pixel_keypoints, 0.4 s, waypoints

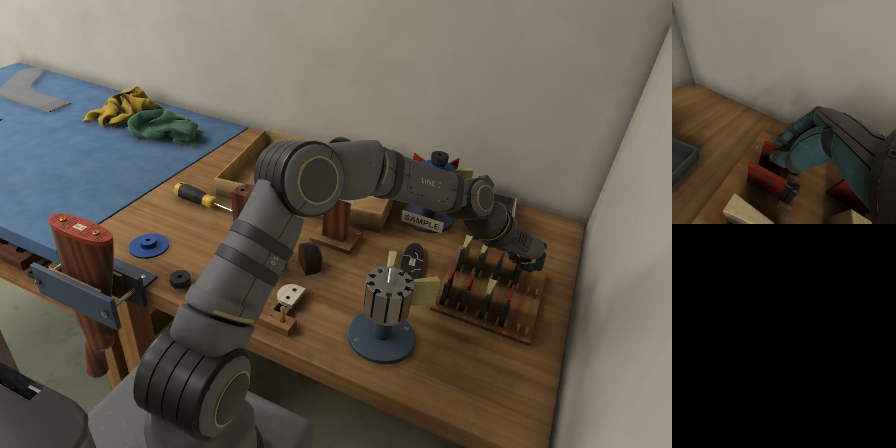R 339 67 946, 17 45 88, 90 30 -33, 1, tips 12 31 104, 18 43 105, 3 45 105. Base. Camera 636, 6 -81 -58

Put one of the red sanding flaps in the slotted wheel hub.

R696459440679509446689514447t501507499i500496498m500498499 B500500500
